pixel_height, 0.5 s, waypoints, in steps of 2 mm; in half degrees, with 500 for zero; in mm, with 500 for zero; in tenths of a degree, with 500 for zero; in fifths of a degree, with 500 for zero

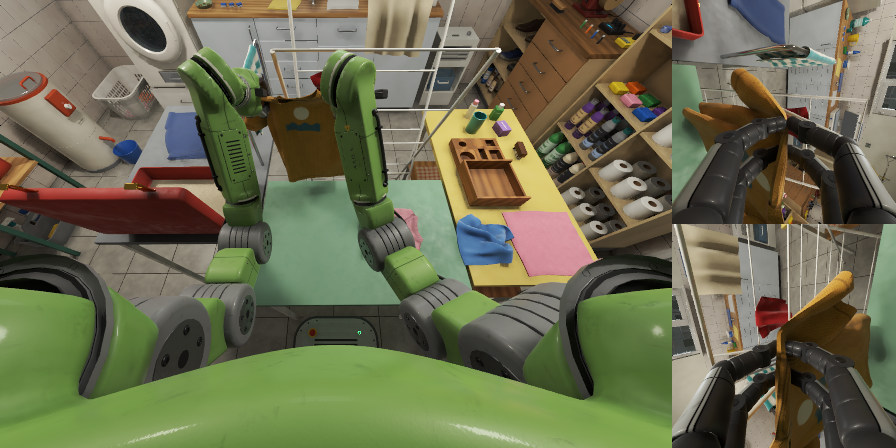R 21 373 575, 0 61 79, 0 79 -61, 0, tips 19 -8 145, 18 7 144, -18 8 144, -18 -7 144. L -204 372 575, 0 61 79, 0 -79 61, 0, tips 19 9 145, 18 -6 143, -18 -7 144, -18 7 145. Base. Head 0 62. Camera 1600, 0 88 47, 100 0 0

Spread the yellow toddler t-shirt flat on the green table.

R343110596500500500500t500520489i500471482m500471482r500529482 L262109596495500500500t500479488i500528482m500529482r500470481 B500500500
